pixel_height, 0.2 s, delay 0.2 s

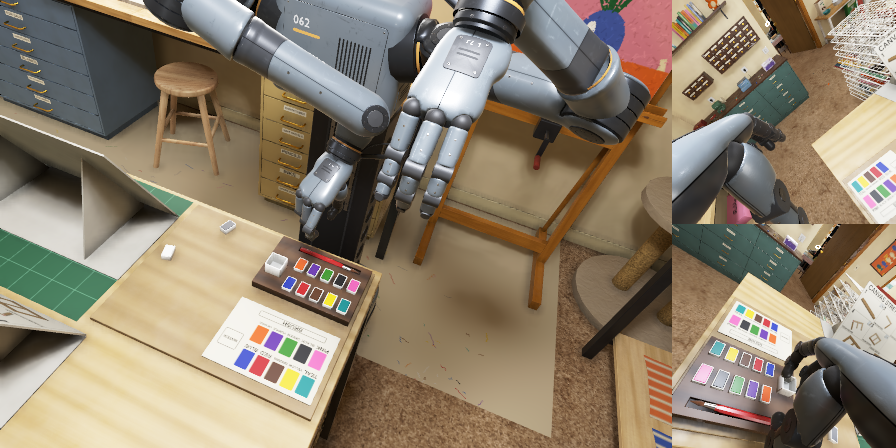R 57 624 624, 0 100 0, -63 0 -78, 26, tips 17 17 109, 27 76 111, 6 43 75, -13 40 67. L 123 288 396, 0 100 0, 43 0 90, 96, tips 17 13 122, 29 -106 123, 6 -107 125, -18 -107 121. Camera 742, 10 70 71, 99 -14 0

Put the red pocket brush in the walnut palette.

R287187184500500500526t500482514i501516514m500500499r500500500 L412161454500500500500
